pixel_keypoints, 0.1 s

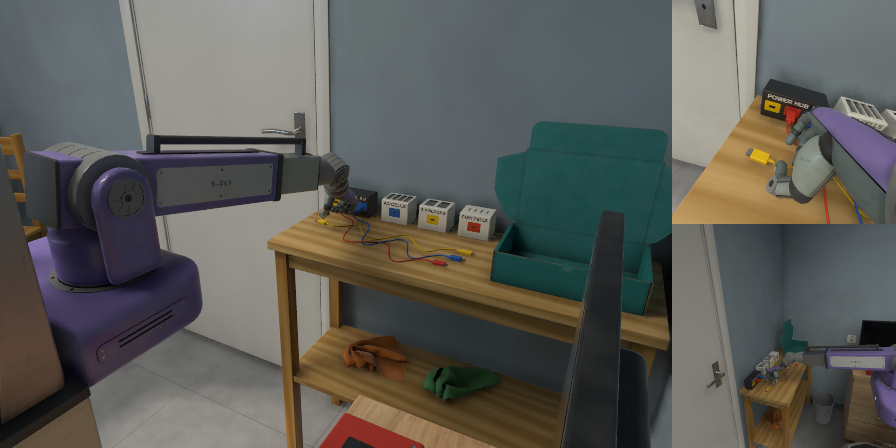R -15 -27 1374, -32 75 59, 61 -31 73, 11, tips 17 26 104, 17 69 105, 6 36 87, -9 32 78, -18 32 70. Base. Camera 531, -1 -93 -38

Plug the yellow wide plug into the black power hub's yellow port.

R503440511486492508494486512t500500500i499500500m500500500r500500500l501500500 B500500500
